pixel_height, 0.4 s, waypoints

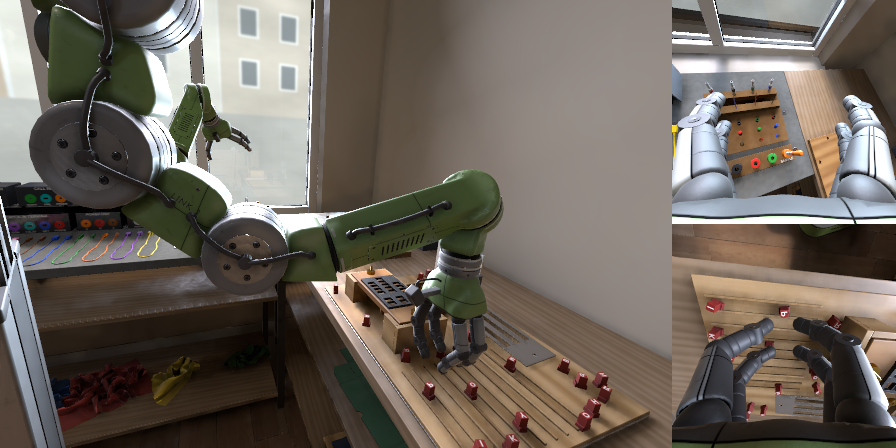R 191 334 432, -1 100 0, -47 -1 88, 21, tips 18 -19 147, 18 18 147, -18 18 147, -18 -18 147. L -396 73 1200, 10 62 78, 96 -26 8, 126, tips 18 74 147, 18 -74 147, -18 -74 147, -18 74 147. Base. Camera 425, 1 27 96, 100 -5 0

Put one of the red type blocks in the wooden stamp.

R438373053500500499501t500500500i500501500m500500500r500500500 L228148352 B500500500
